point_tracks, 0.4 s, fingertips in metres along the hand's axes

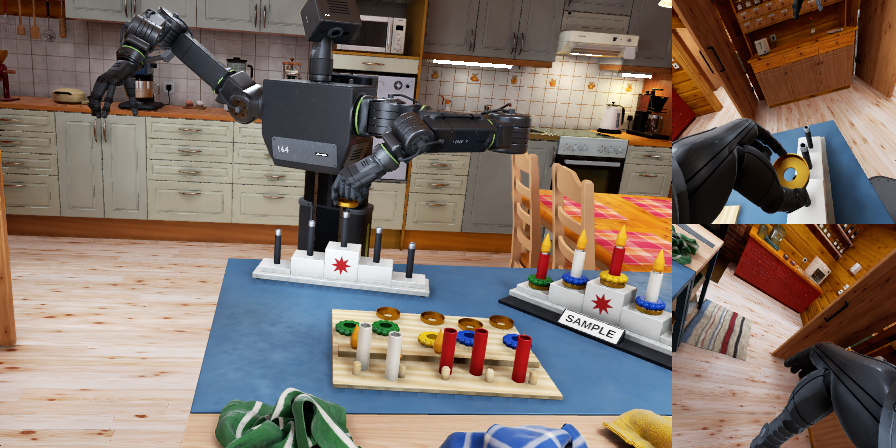R -490 -252 1335, -7 96 27, -42 22 -88, 81, tips 13 -10 103, 18 89 104, 3 90 105, -11 90 102, -24 88 86. L 25 -52 1284, -22 77 60, 92 -4 38, 28, tips 13 -11 104, 12 -66 105, 5 -38 53, -8 -35 47, -18 -35 43. Base. Camera 480, 7 -96 -26
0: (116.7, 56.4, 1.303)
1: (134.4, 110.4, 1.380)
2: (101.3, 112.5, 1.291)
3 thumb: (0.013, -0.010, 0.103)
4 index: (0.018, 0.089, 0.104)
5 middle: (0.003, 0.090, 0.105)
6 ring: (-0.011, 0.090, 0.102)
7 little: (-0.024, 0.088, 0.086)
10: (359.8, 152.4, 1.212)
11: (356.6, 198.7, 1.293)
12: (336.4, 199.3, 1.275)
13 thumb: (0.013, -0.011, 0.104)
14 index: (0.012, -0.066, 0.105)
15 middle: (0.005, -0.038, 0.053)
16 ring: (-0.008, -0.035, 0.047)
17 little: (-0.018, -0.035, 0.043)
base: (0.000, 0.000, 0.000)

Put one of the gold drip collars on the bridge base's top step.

0: (116.8, 56.4, 1.303)
1: (134.4, 110.4, 1.379)
2: (101.3, 112.6, 1.291)
10: (359.3, 156.5, 1.220)
11: (353.0, 202.1, 1.298)
12: (339.3, 202.6, 1.286)
13 thumb: (0.014, -0.021, 0.103)
14 index: (0.013, -0.056, 0.104)
16 ring: (-0.008, -0.035, 0.048)
